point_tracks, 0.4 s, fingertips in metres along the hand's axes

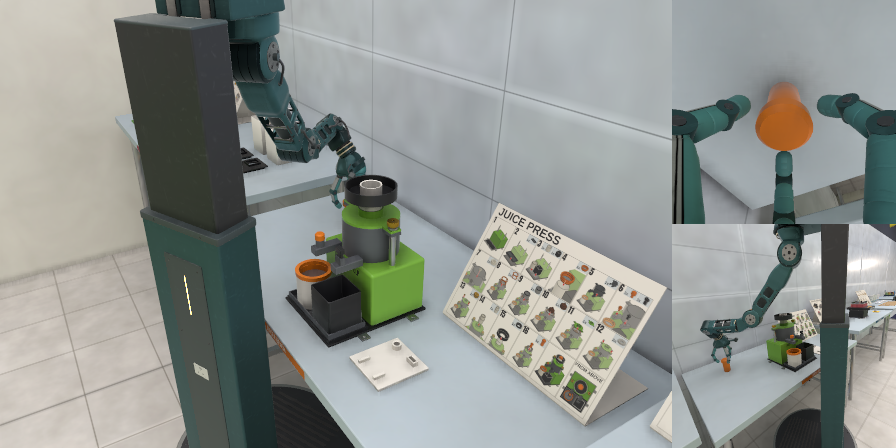R 48 -74 1808, 2 89 46, -87 -21 44, 70, tips 0 -43 152, 37 22 153, -37 21 153. Base. Camera 860, -2 -89 -46
0: (349.7, 164.2, 1.752)
1: (362.8, 202.4, 1.788)
2: (337.7, 197.0, 1.827)
3 thumb: (0.000, -0.043, 0.152)
4 index: (0.037, 0.022, 0.153)
5 middle: (-0.037, 0.021, 0.153)
base: (0.000, 0.000, 0.000)

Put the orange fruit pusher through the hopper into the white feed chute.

0: (349.7, 164.2, 1.752)
1: (360.5, 201.9, 1.792)
2: (339.9, 197.5, 1.824)
3 thumb: (0.000, -0.033, 0.153)
4 index: (0.029, 0.017, 0.153)
5 middle: (-0.029, 0.016, 0.153)
